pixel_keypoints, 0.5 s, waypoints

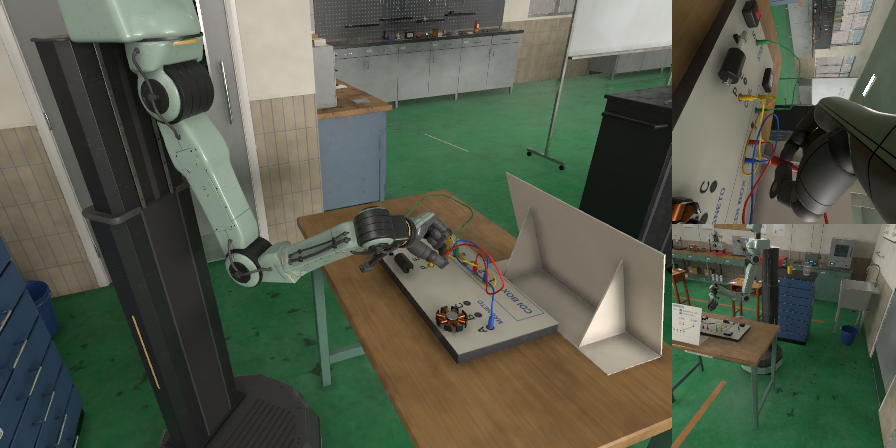R 262 77 979, 79 55 26, 14 -57 81, 0, tips 23 44 129, 25 67 131, 8 54 76, -14 52 67. Base. Camera 700, -5 -88 -48

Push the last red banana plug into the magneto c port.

R600553503634599512631589519t503519490i504482488m500500500r500500500
